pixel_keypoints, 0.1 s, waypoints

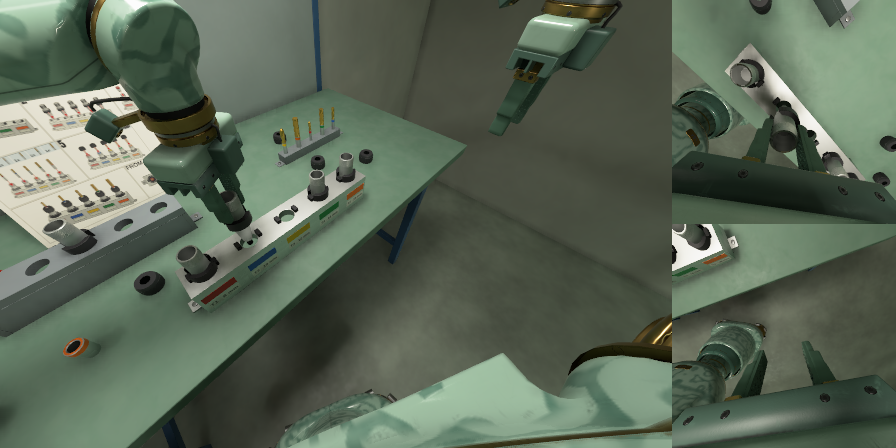R 267 -162 347, 0 63 78, 77 -50 40, 49. L -165 -28 349, 1 63 78, 16 -77 62, 31. Base. Camera 421, 0 -63 -78

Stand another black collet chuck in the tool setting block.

R732188501659355501679334501 L373417634409488587398516611 B500500500
